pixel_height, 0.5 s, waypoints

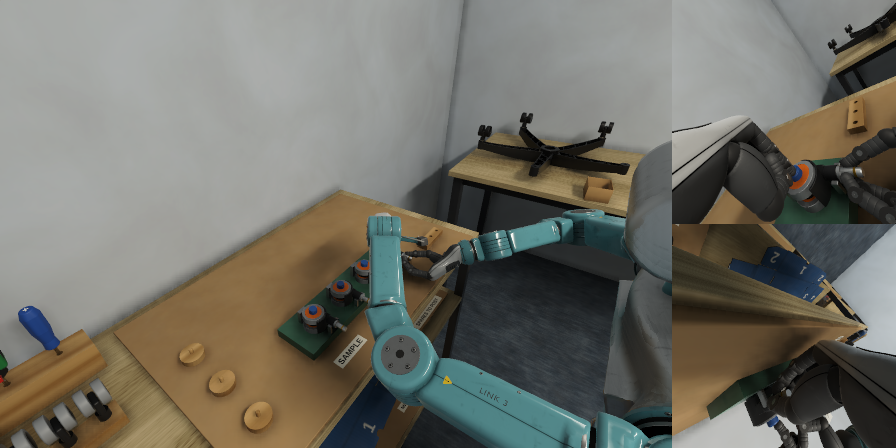R 175 580 744, -82 0 58, -51 46 -72, 3, tips 18 38 124, 21 56 125, 4 57 123. L 110 536 755, 8 94 34, 4 34 -94, 0, tips 21 -44 80, 17 -50 125, 6 -44 75. Base. Camera 630, -2 53 85, 100 4 0

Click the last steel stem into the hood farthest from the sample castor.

R427251080500500500547t498477500i500522500m500524503 L383226166500500500500t500500500i500503500m500500500
